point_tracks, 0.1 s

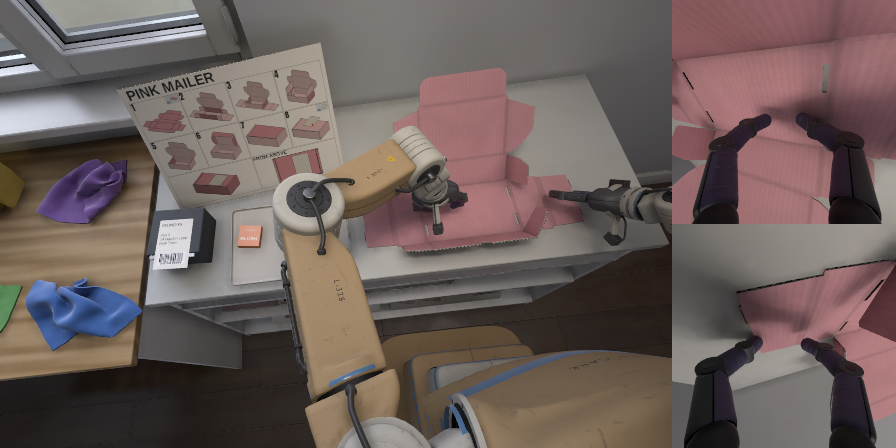R 516 -67 827, -23 -19 95, -97 -1 -24, 45, tips 0 -33 147, 0 28 146. L 244 -39 840, 40 20 89, -91 17 37, 28, tips 0 22 145, 0 -23 146. Base. Camera 1559, -8 -40 -91
0: (616.3, 199.8, 0.712)
1: (576.6, 193.4, 0.834)
2: (552.9, 192.6, 0.819)
3: (0.000, -0.033, 0.147)
4: (0.000, 0.028, 0.146)
10: (433.3, 191.4, 0.733)
11: (431.3, 207.8, 0.849)
12: (452.7, 203.9, 0.832)
13: (0.000, 0.022, 0.145)
14: (0.000, -0.023, 0.146)
base: (0.000, 0.000, 0.000)

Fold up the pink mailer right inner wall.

0: (615.8, 199.0, 0.710)
1: (573.1, 192.7, 0.830)
2: (554.6, 192.0, 0.818)
3: (0.000, -0.026, 0.146)
4: (0.000, 0.027, 0.146)
10: (431.7, 195.7, 0.745)
11: (426.6, 212.6, 0.865)
12: (456.2, 207.0, 0.839)
13: (0.000, 0.041, 0.150)
